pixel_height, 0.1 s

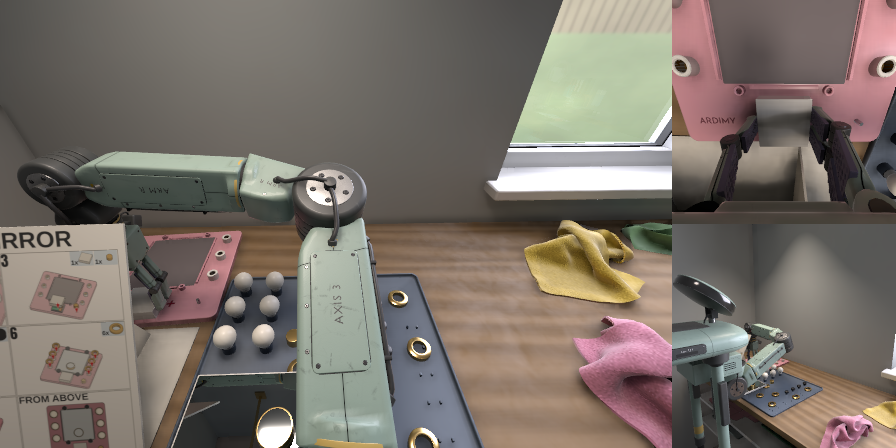R -369 402 343, 0 100 0, 100 0 10, 63. Base. Camera 445, 0 56 83, 100 0 0

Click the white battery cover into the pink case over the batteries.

R140296043500500500515 B500500500
